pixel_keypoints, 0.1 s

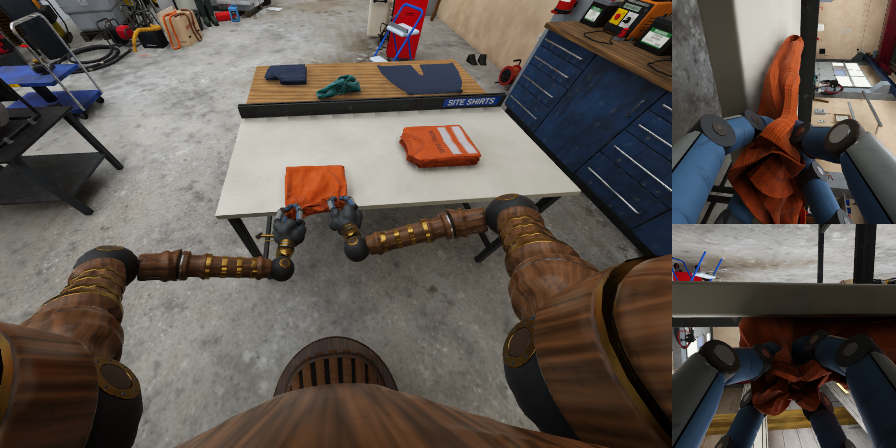R 12 -87 932, -19 -59 78, -74 -44 -51, 18, tips 0 -15 180, 21 0 180, -1 22 180, -15 1 180. L -175 -60 928, 1 -74 68, -71 -49 -52, 7, tips 0 12 180, 18 -2 180, 2 -14 181, -13 1 181. Base. Head -5 55. Camera 761, 0 -57 -82

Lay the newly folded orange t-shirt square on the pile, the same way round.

R508492501504469496500465505t500534476i456500466m501455466r543499464 L453510500455475503459478497t500466476i454502464m498548460r547499461 B500500500 E499500
